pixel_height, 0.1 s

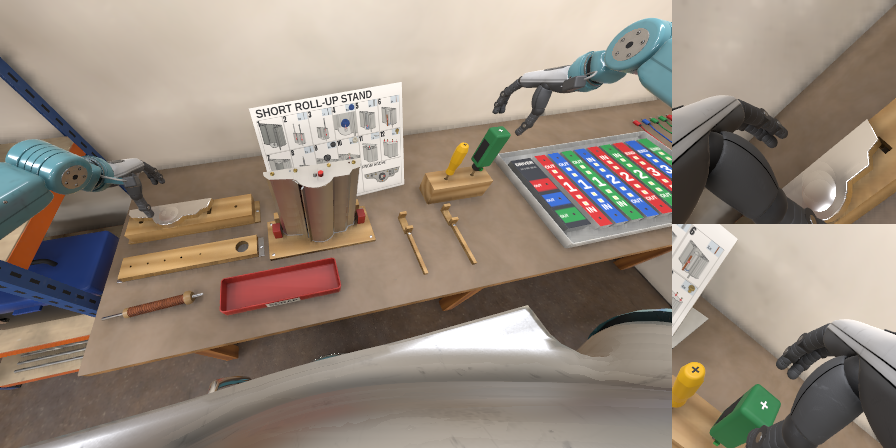R 419 359 538, -10 100 2, -24 -4 97, 66, tips 15 6 124, 24 87 125, 6 87 125. L -450 471 392, 1 100 0, 20 0 -98, 90, tips 15 6 124, 24 -99 125, 6 -99 125. Base. Camera 624, 0 84 55, 100 0 0

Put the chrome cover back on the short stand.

R509118264500500500501t500500500i500501500m500500500 L157200121500500500499t500500500m500500500 B500500500
